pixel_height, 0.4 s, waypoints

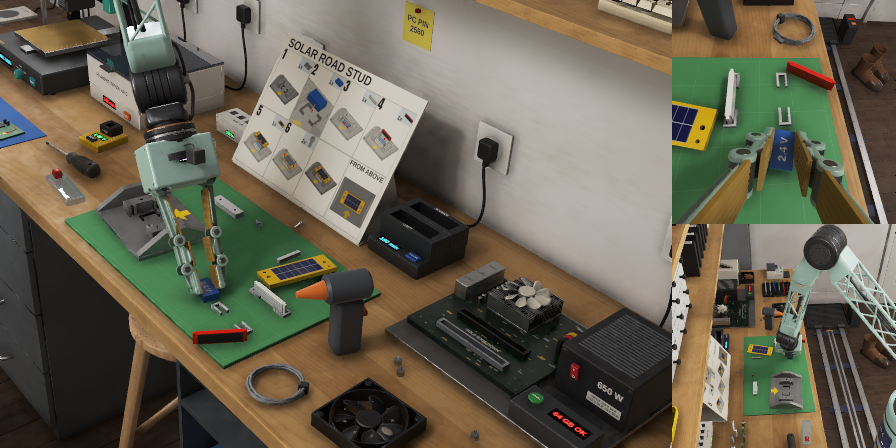R -176 935 1331, 28 83 -49, -87 0 -49, 28. Base. Camera 977, 3 52 85, 100 -5 0

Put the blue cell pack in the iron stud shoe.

R192234099501501496472
